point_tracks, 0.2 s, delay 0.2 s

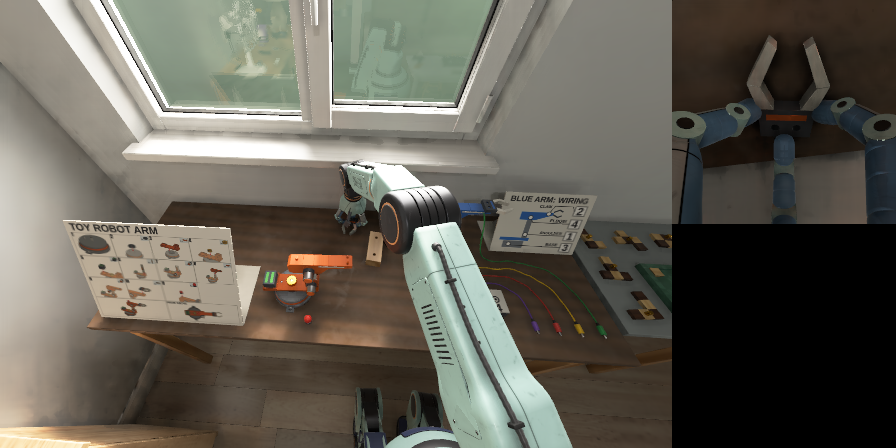R 61 -18 920, 3 51 86, -71 -59 38, 35, tips 0 -28 147, 25 19 146, -14 8 144. Base. Camera 724, 0 -63 -78
0: (351.9, 199.8, 0.817)
1: (356.5, 222.6, 0.910)
2: (345.8, 214.2, 0.930)
3: (0.000, -0.028, 0.147)
4: (0.025, 0.019, 0.146)
5: (-0.014, 0.008, 0.144)
base: (0.000, 0.000, 0.000)

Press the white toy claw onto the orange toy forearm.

0: (350.3, 204.1, 0.805)
1: (353.6, 225.8, 0.900)
2: (345.7, 219.5, 0.916)
3: (0.000, -0.005, 0.136)
4: (-0.001, -0.004, 0.130)
5: (0.003, -0.002, 0.133)
